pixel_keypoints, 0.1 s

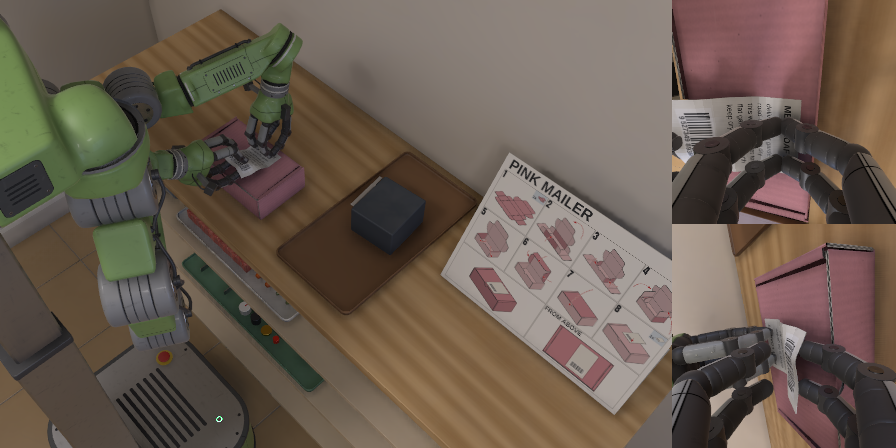R -219 -134 1536, 63 -10 77, -46 75 48, 22, tips 19 -18 147, 18 20 146, -18 19 147, -18 -18 147. L -155 -172 1595, -17 72 67, 69 -40 60, 0, tips 19 3 146, 18 -8 147, -18 -7 147, -18 4 146. Base. Camera 2110, 0 -60 -80

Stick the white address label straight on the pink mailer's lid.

R358404498402395504395415500t500500500i500499500r500500499 L437311496433378494426382494t500492497i500515493m500516492r500487494 B500500500
